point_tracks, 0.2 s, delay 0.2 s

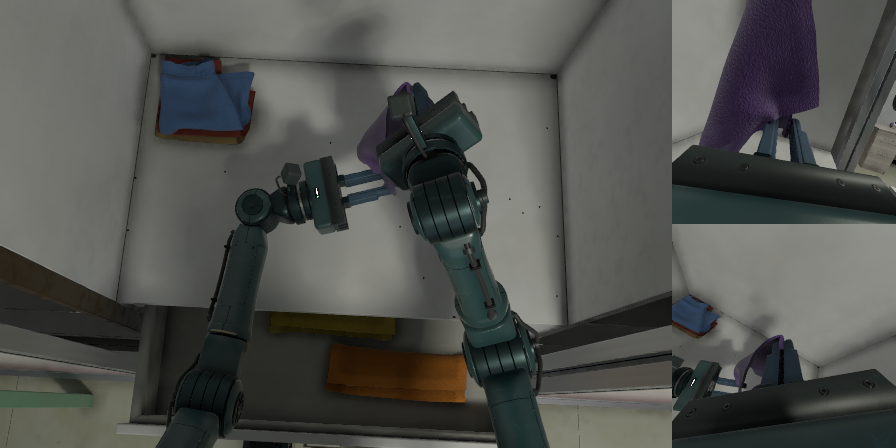R 99 -158 806, -5 -68 73, 75 -51 -42, 3. L 78 -66 1014, 97 -22 -10, 19 94 -27, 16. Base. Camera 1916, 1 -27 -96
0: (430.3, 154.5, 0.718)
1: (407.6, 101.4, 0.811)
2: (422.5, 90.4, 0.801)
10: (310.6, 198.3, 1.026)
11: (387.3, 191.6, 1.009)
12: (382.5, 170.2, 1.019)
base: (0.000, 0.000, 0.000)

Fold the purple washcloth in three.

0: (430.3, 154.5, 0.718)
1: (407.7, 101.4, 0.810)
2: (422.4, 90.5, 0.801)
10: (310.5, 198.4, 1.025)
11: (386.7, 189.6, 1.010)
12: (382.7, 172.2, 1.018)
